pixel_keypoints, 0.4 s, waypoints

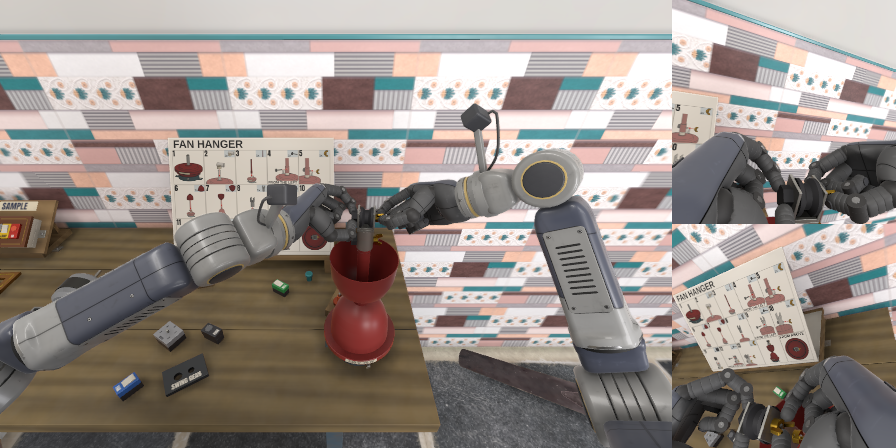R 67 -3 501, -87 48 14, -1 -30 95, 2, tips 18 35 107, 19 58 107, 6 45 63, -10 43 56, -22 42 51. L 36 -4 508, 84 32 45, 1 80 -59, 4, tips 17 -36 105, 18 -63 108, 6 -45 62, -10 -42 56, -22 -42 51. Base. Head 0 36. Camera 1380, 0 -81 -59

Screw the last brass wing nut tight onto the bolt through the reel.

R602442522540498500538498492t506525481i504479487m500499500r500500500l500500500 L457457499522502503521488497t503480489i504522485m500500500r500500500l500500500 B500500500
